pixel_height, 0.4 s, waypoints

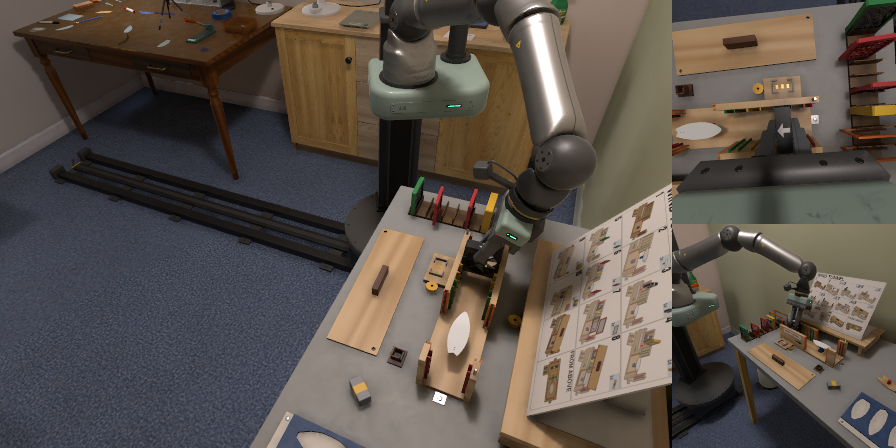R 231 582 539, -31 94 15, 43 0 90, 19. Base. Camera 671, -4 68 73, 100 6 0

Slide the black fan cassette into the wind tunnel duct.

R480259065500500500497 B500500500
